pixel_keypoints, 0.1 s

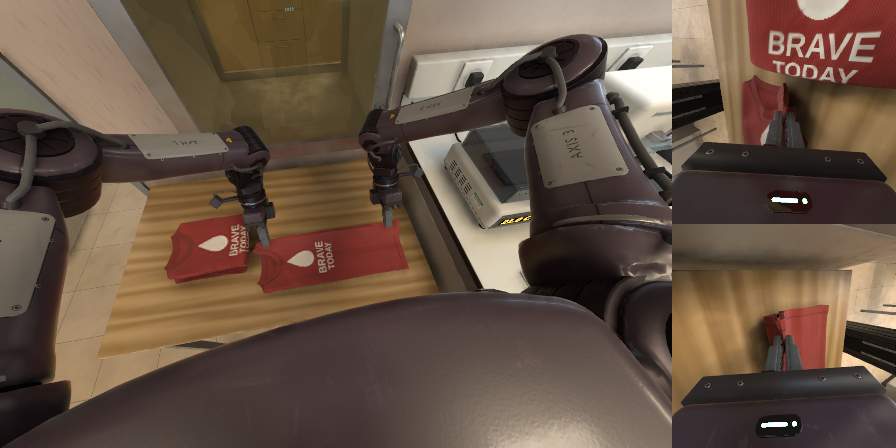R 156 -5 680, 15 83 53, 16 51 -84, 4. L -202 49 646, 8 84 53, -16 -51 84, 5. Base. Camera 643, 0 -51 -86

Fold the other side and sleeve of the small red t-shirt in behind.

R549442497549492503552500491 L418469497430519503428530491 B500500500
